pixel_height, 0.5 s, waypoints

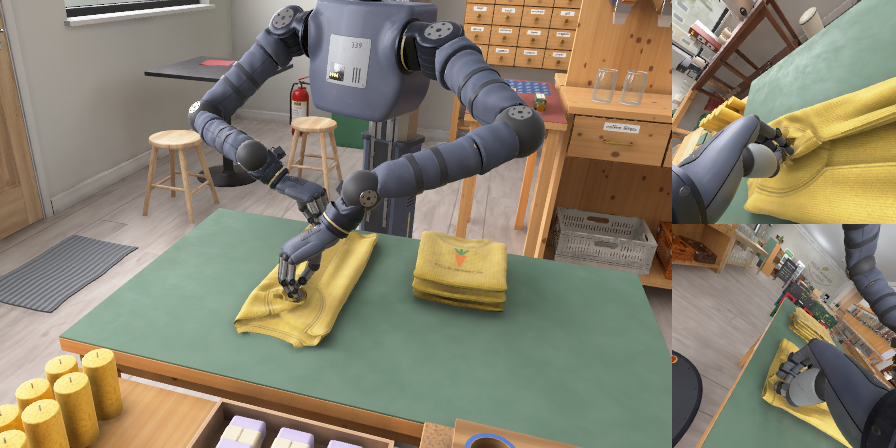R -21 557 1180, 29 95 -9, 91 -30 -27, 0, tips 16 41 124, 21 57 125, 4 55 125, -13 56 122, -28 58 109. L -46 550 881, 1 100 -9, 99 0 12, 0, tips 14 -60 115, 23 -56 125, 3 -52 124, -13 -56 122, -28 -57 109. Base. Camera 583, 1 43 91, 100 -3 0

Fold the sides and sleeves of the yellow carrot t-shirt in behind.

R318223027500500500510t499494501i500503500m500505500r500504500l501504500 L300288033500500500548t506558510i496491500m502483502r500494500l500494500 B500500500
